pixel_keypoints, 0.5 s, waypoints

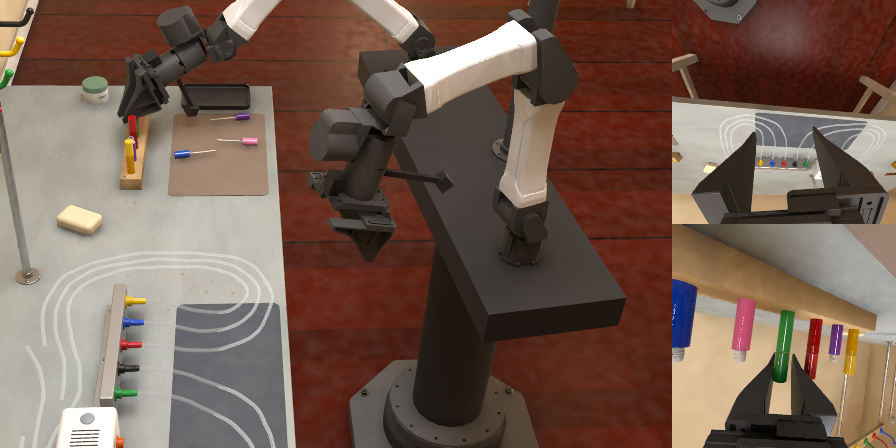R -418 -215 1975, -81 56 -18, 54 58 -62, 21. L 41 24 1526, -32 79 52, 30 61 -74, 75. Camera 1163, 5 -78 -62

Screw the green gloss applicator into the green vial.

R351283504297322503304335505 L552427500
